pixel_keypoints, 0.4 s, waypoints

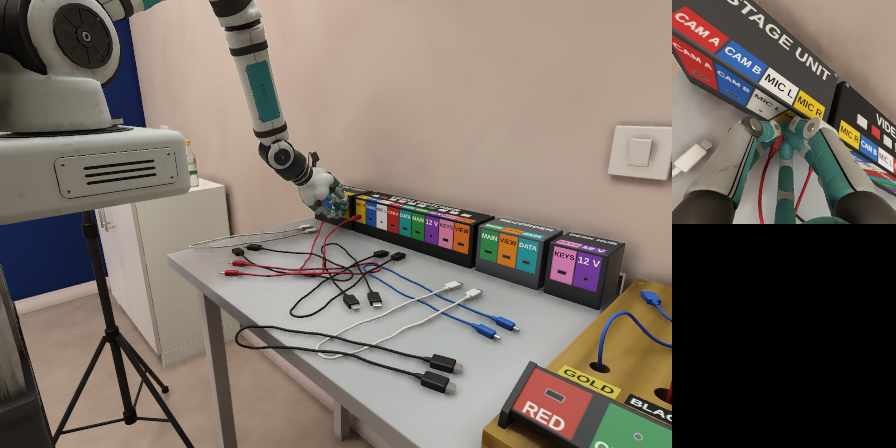R 9 -45 1109, 59 49 64, 45 46 -77, 10, tips 0 -11 145, 10 -3 146, 6 10 145, -7 15 147, -14 -8 147. Base. Camera 350, -3 -96 -29

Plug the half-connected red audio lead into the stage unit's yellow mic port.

R476438501498468510508481492t500485501i516495501m511513501r491507499l488499500 B500500500
